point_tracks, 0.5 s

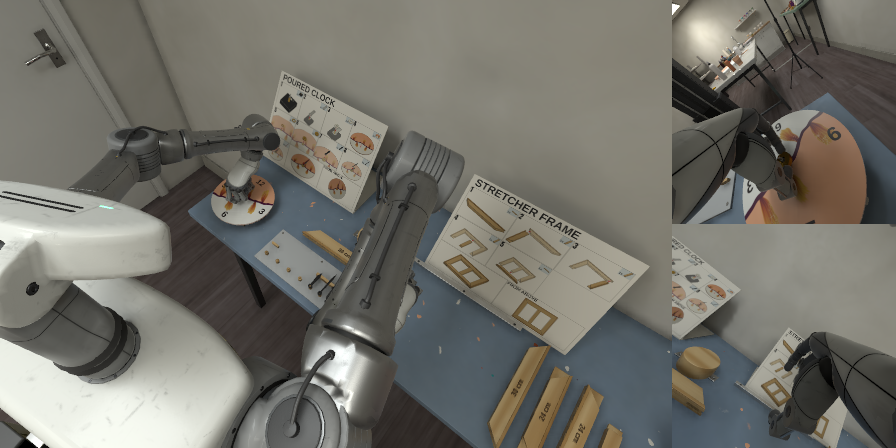R 149 158 877, 33 14 93, 49 -87 -4, 41, tips 12 11 130, 16 90 132, 6 47 80, -11 44 72. L -295 -87 1225, 1 57 82, 55 -69 47, 9, tips 17 -34 123, 18 -70 123, 7 -48 70, -11 -46 62. Base. Camera 1004, -1 -57 -82
0: (390.1, 293.9, 0.765)
1: (393.6, 303.8, 0.878)
2: (407.1, 280.6, 0.875)
3: (0.012, 0.011, 0.130)
4: (0.016, 0.090, 0.132)
5: (0.006, 0.047, 0.080)
6: (-0.011, 0.044, 0.072)
10: (233.7, 169.9, 1.127)
11: (245.3, 192.8, 1.232)
12: (239.3, 198.7, 1.218)
13: (0.017, -0.034, 0.123)
14: (0.018, -0.070, 0.123)
15: (0.007, -0.048, 0.070)
16: (-0.011, -0.046, 0.062)
base: (0.000, 0.000, 0.000)

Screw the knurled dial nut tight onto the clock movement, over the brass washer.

0: (390.4, 294.1, 0.764)
1: (393.9, 304.0, 0.878)
2: (407.3, 280.9, 0.875)
4: (0.017, 0.090, 0.131)
10: (233.9, 169.2, 1.125)
11: (242.9, 190.8, 1.233)
12: (241.5, 199.4, 1.213)
13: (0.016, -0.028, 0.122)
14: (0.017, -0.075, 0.123)
15: (0.007, -0.047, 0.074)
16: (-0.011, -0.045, 0.065)
